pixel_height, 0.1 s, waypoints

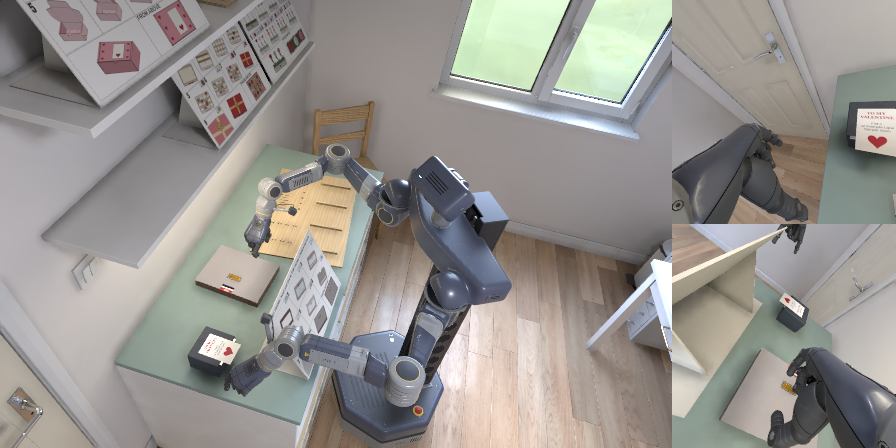R -154 1246 1094, 4 99 11, -39 12 -91, 35, tips 15 13 111, 15 82 112, 6 44 74, -10 40 66, -21 39 60. L -144 1230 577, -6 99 11, 90 1 43, 62, tips 15 6 125, 15 -99 125, 6 -43 74, -9 -40 66, -21 -39 60. Base. Camera 1422, 7 70 71, 100 -9 0

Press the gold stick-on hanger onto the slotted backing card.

R265245188500500500505t500497504i500503504m500500499r500500500l500500500 L244380191500501500499t500500500i500500500m500499500r500500500l500500500 B500500500
